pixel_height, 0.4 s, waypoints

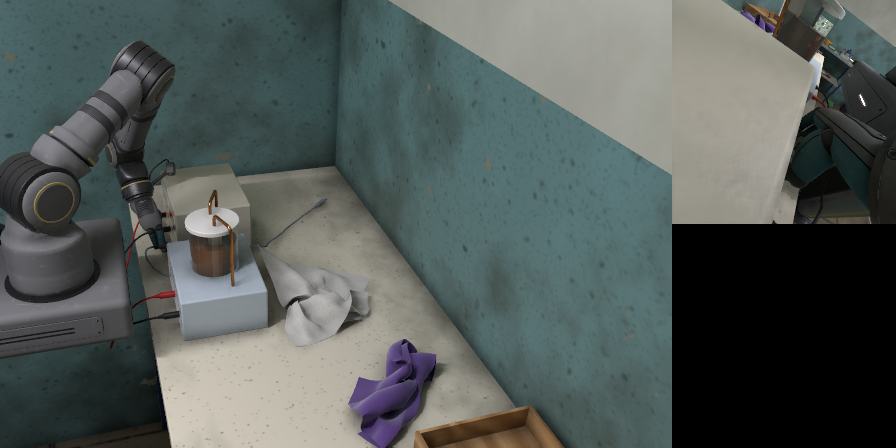R -327 809 1281, 24 97 7, 27 1 -96, 0, tips 13 30 90, 15 47 91, 5 37 53. Base. Camera 836, 2 50 87, 100 -4 0

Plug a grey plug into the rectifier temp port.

R167247028500500500499t504514493i503485491m500500500 B500500500
